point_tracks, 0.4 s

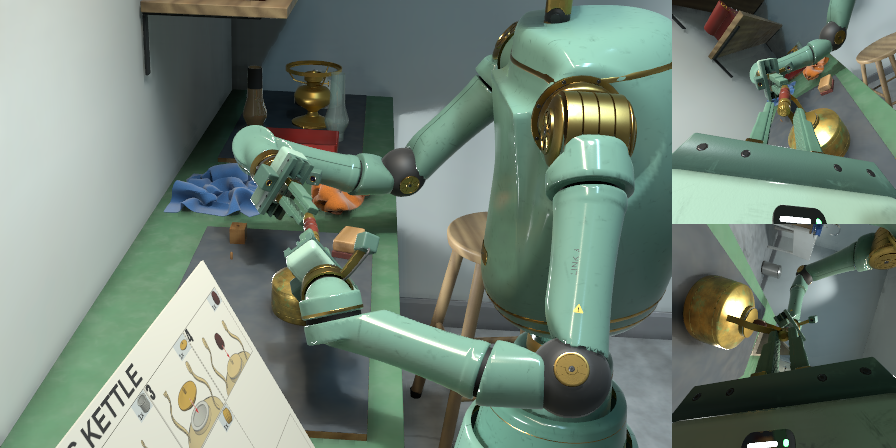R -48 -16 1375, 45 54 -71, 52 -81 -28, 14. L -30 33 1265, -13 -40 91, 59 70 39, 29. Base. Camera 681, 4 -92 -39
0: (275.0, 175.1, 1.460)
1: (299.6, 221.3, 1.379)
2: (310.4, 204.2, 1.370)
10: (324.2, 283.7, 1.156)
11: (324.3, 257.2, 1.274)
12: (304.3, 234.1, 1.255)
base: (0.000, 0.000, 0.000)

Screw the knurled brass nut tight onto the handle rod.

0: (275.0, 175.2, 1.460)
1: (301.9, 217.8, 1.377)
2: (308.3, 207.7, 1.372)
10: (325.2, 284.7, 1.152)
11: (330.7, 247.6, 1.265)
12: (299.7, 245.5, 1.257)
